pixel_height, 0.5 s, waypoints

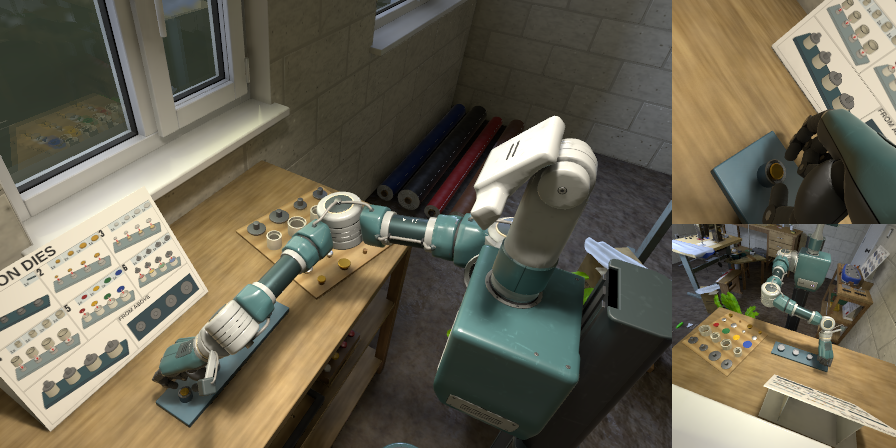R -248 853 474, -1 100 -1, -100 -1 7, 15, tips 18 26 106, 17 68 108, 6 44 72, -10 41 64, -22 39 56. Base. Camera 889, 4 65 76, 100 -6 0

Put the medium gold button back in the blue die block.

R259320058500516500502t500498500i500501500m500499502r500499502l501500503 B500500500
